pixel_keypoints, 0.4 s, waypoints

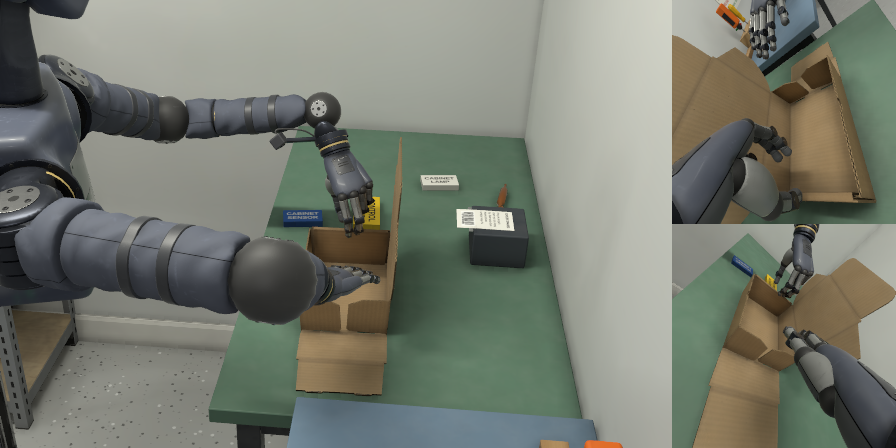R -6 159 1456, 14 79 60, 35 -61 71, 29, tips 55 104 74, 27 143 96, 4 153 102, -18 145 97, -40 122 85. L 22 -2 1737, 13 84 53, -36 -46 81, 41, tips 14 -19 124, 24 -75 125, 6 -75 125, -10 -41 64, -22 -39 58. Base. Camera 1785, 2 -86 -50

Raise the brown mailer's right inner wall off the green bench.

R485561500491657501500630499t499500500i500501500m500500500r500500500l500500500 L513424488502495487522517489t500500499i500500500m500500500r500501502l500500501 B500500500
